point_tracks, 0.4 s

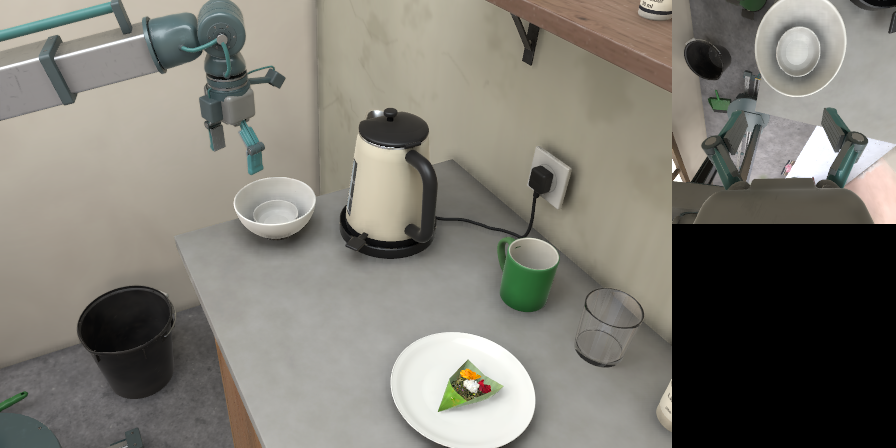R -170 -111 1059, 0 79 62, 70 44 -56, 92. Base. Camera 732, 0 -79 -62
0: (228.1, 93.7, 0.985)
1: (216.1, 145.9, 1.091)
2: (256.1, 171.2, 1.027)
base: (0.000, 0.000, 0.000)

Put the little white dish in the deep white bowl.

done
